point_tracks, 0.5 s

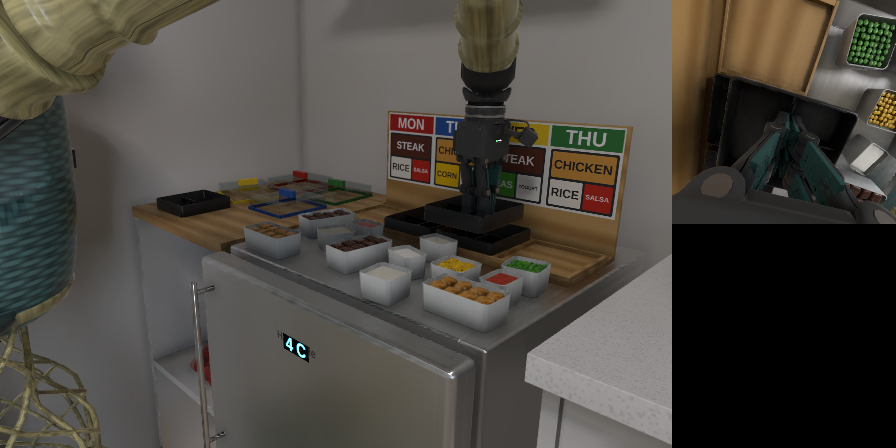R 242 -27 925, 0 96 28, -74 19 -65, 2. Base. Camera 315, -1 -96 -27
0: (482.3, 136.4, 0.891)
1: (480.7, 206.2, 0.932)
2: (473.5, 208.4, 0.918)
base: (0.000, 0.000, 0.000)

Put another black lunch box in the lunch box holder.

0: (551.6, 145.5, 0.849)
1: (547.1, 218.3, 0.889)
2: (541.1, 220.7, 0.876)
